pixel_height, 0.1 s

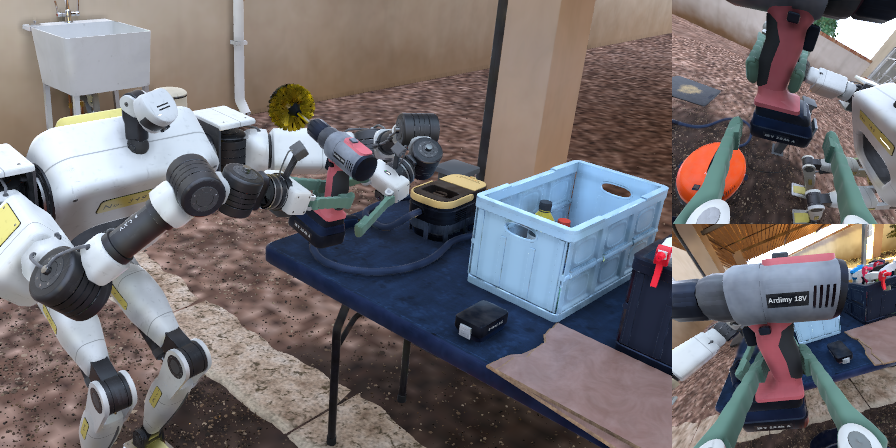R 23 514 1311, 70 25 67, 65 17 -74, 43. L 29 578 1376, -76 30 -58, -65 -25 72, 124. Camera 849, 2 40 91, 100 -4 0

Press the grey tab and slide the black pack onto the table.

R335191339501500501490 L331213267500500501501
